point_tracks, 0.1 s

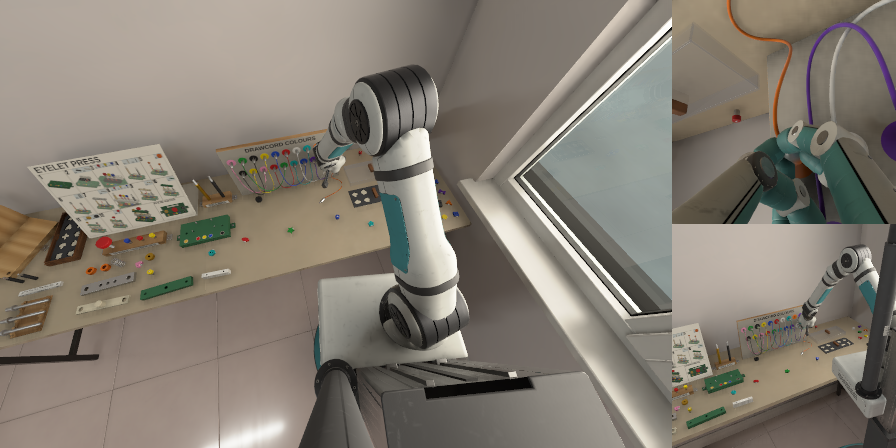R -9 -263 948, 9 -18 98, -38 -91 -13, 30, tips 0 28 100, 6 -3 144, 12 17 147, -12 17 147, -5 -4 144. Base. Camera 837, 0 -48 -88
0: (329.7, 157.8, 0.831)
1: (335.2, 166.4, 0.952)
2: (330.6, 155.2, 0.945)
3: (0.000, 0.028, 0.100)
4: (0.006, -0.003, 0.144)
5: (0.012, 0.017, 0.147)
6: (-0.012, 0.017, 0.147)
7: (-0.005, -0.004, 0.144)
base: (0.000, 0.000, 0.000)

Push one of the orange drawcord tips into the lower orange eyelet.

0: (329.7, 156.1, 0.832)
1: (335.1, 164.9, 0.953)
2: (330.7, 154.0, 0.946)
3: (0.000, 0.028, 0.101)
4: (-0.010, 0.004, 0.132)
5: (0.012, 0.017, 0.146)
6: (-0.012, 0.017, 0.146)
7: (0.013, -0.002, 0.131)
